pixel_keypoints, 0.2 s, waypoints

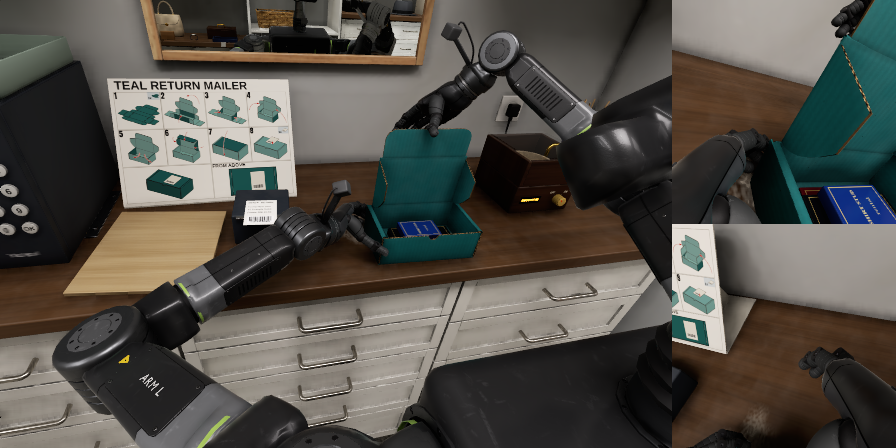R 158 -183 739, -55 83 7, -27 -26 93, 96, tips 16 -37 105, 21 130 107, 4 130 108, -13 131 105, -31 125 84. L 89 16 750, 83 36 43, 17 58 -80, 96, tips 14 23 116, 21 -120 114, 4 -120 116, -13 -117 115, -28 -114 95. Base. Camera 485, 6 -81 -58

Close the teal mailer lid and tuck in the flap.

R604302500586375501560372501t498501501i500499500m500500500r500500500l500500499 L494478500547534501533487501t501497501i500504503m500502503r500503502l500503502 B500500500
